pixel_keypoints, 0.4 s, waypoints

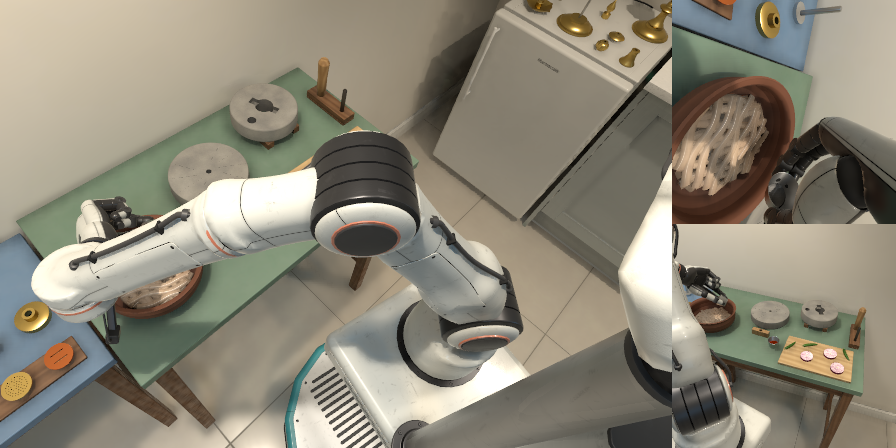R -359 12 859, 41 -25 88, -91 -18 37, 34, tips 21 36 176, 34 91 178, 9 91 178, -14 59 84, -30 57 76. Base. Camera 886, 11 -53 -84

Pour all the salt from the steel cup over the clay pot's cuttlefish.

R266532501327509504312504498t501506499i500496499m500499500r500500500l501500500 B500500500
